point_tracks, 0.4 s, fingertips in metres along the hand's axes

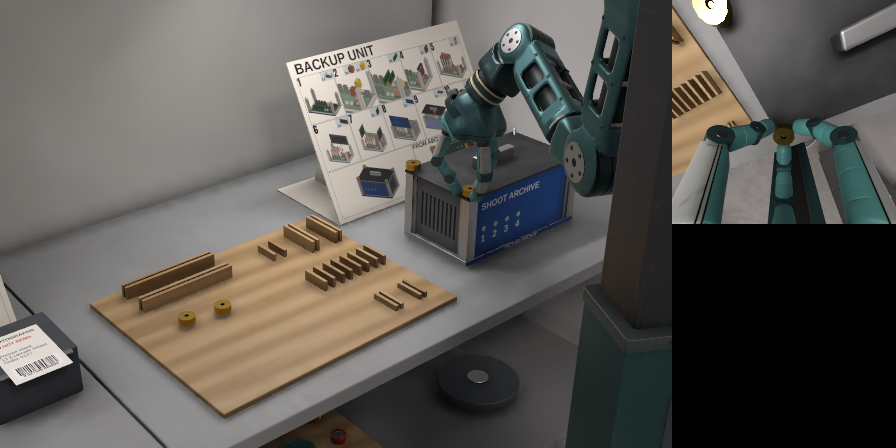R 213 -58 1566, 1 89 46, 96 11 -25, 25, tips 0 -21 152, 18 11 152, -18 10 152. Base. Camera 816, -1 -89 -46
0: (473.3, 115.6, 1.511)
1: (455.3, 185.0, 1.572)
2: (483.8, 188.0, 1.561)
3 thumb: (0.000, -0.021, 0.152)
4 index: (0.018, 0.011, 0.152)
5 middle: (-0.018, 0.010, 0.152)
base: (0.000, 0.000, 0.000)

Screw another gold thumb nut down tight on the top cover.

0: (473.6, 115.6, 1.512)
1: (461.2, 186.1, 1.568)
2: (477.2, 187.0, 1.565)
3 thumb: (0.000, -0.005, 0.145)
4 index: (-0.003, -0.002, 0.141)
5 middle: (0.003, -0.002, 0.140)
